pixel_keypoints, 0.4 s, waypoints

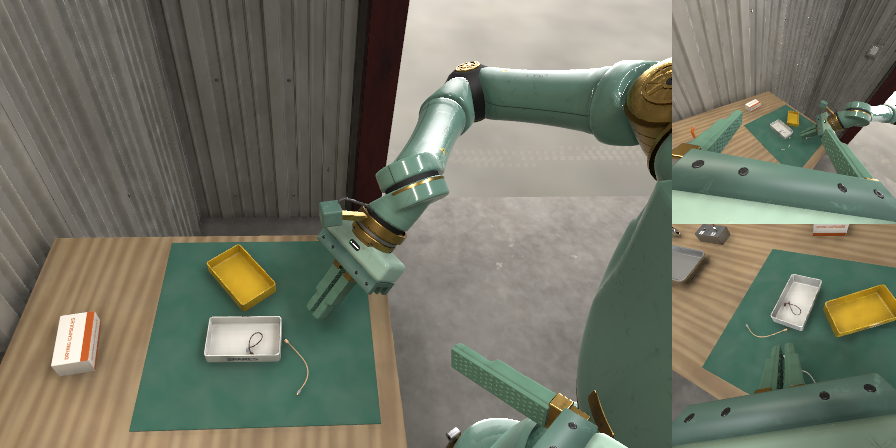R -22 112 684, -56 78 29, -59 -62 53, 5. L 51 128 335, -66 -34 67, 74 -44 50, 110. Camera 633, 3 -67 -74

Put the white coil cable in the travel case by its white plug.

R547438478500555477491541473 L753915501634700501504873500
